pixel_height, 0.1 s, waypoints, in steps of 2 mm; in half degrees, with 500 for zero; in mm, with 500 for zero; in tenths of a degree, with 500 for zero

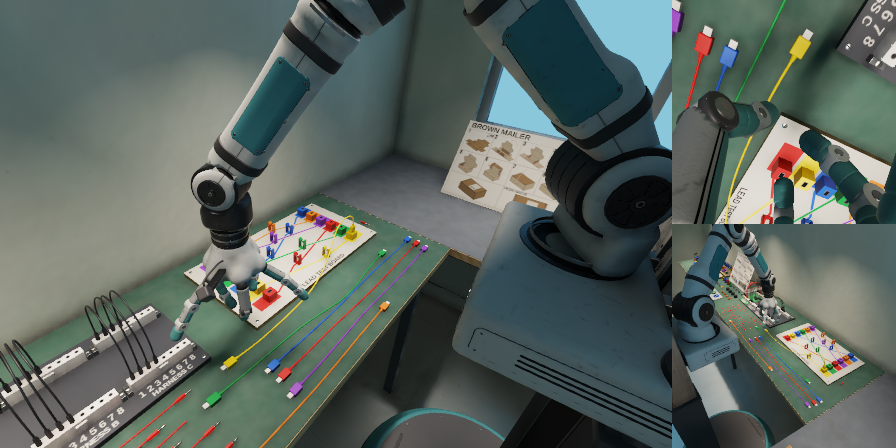R -145 483 457, 3 100 -2, -45 3 89, 49, tips 0 -20 147, 112 -36 129, 12 16 146, -34 46 147, -111 -36 129. Base. Camera 1367, 4 54 84, 100 -7 0

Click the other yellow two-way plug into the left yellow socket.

R230341408499488500499t500500500i500500500m500500500r500500500l499500500 B500500500
